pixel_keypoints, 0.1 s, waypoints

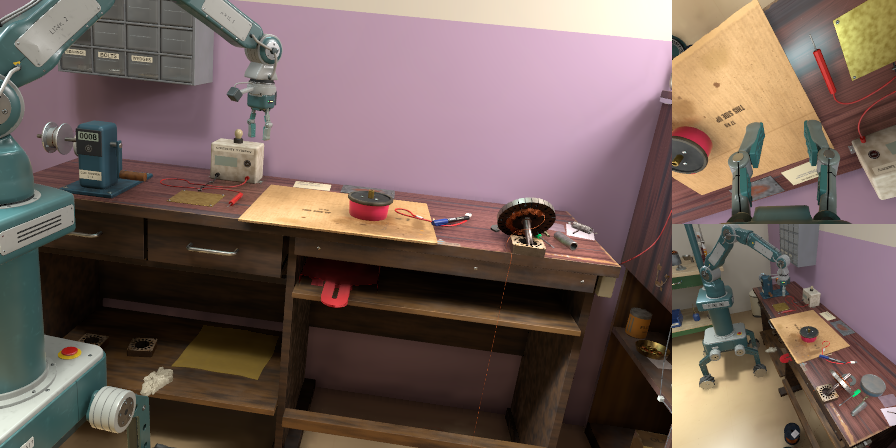R -188 -219 1417, -9 95 31, -84 -24 48, 33. Base. Camera 435, 9 -95 -31

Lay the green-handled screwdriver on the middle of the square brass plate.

R425291500431368500414364500 B492486513
